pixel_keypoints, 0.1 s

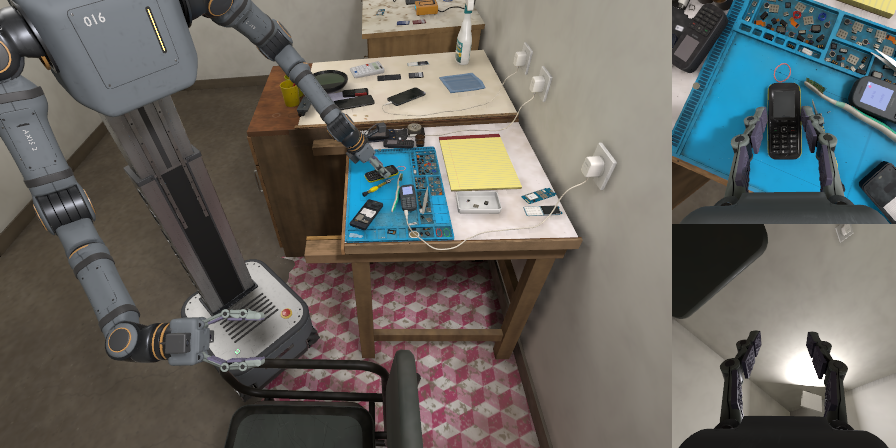R -141 198 673, 99 -6 -12, -4 -98 18, 62. L 149 -183 1281, 59 42 69, 34 64 -68, 47. Camera 817, -10 -70 -70

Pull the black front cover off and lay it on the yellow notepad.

R353672500 L524386500547423503541409497
